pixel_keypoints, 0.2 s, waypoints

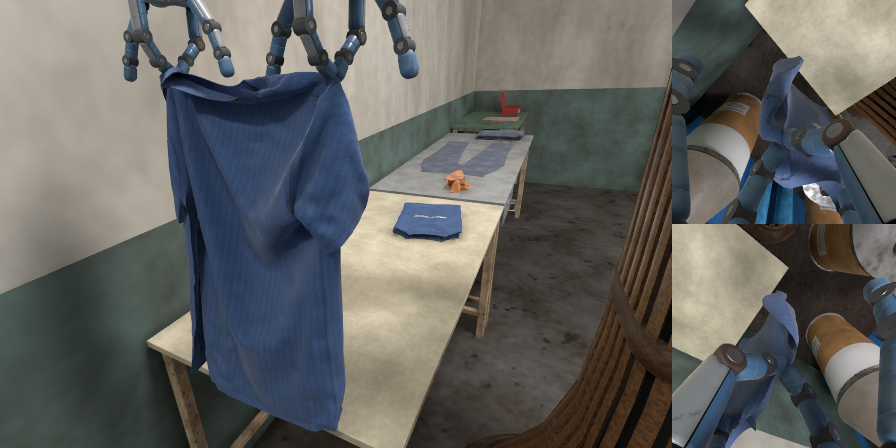R -5 -208 510, 0 95 30, -62 24 -75, 0, tips 0 -10 175, 116 0 177, 0 6 171, -116 0 177. L -280 -266 651, 1 95 31, 44 -28 85, 0, tips 0 11 174, 116 0 177, 0 -9 173, -116 0 177. Base. Camera 1492, -6 -92 -39

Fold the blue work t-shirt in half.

R493129489498273490488272490t500516488i500500500m500480485r499500500 L326155491341273492331272492t500484490i500500500m500523483r500500500
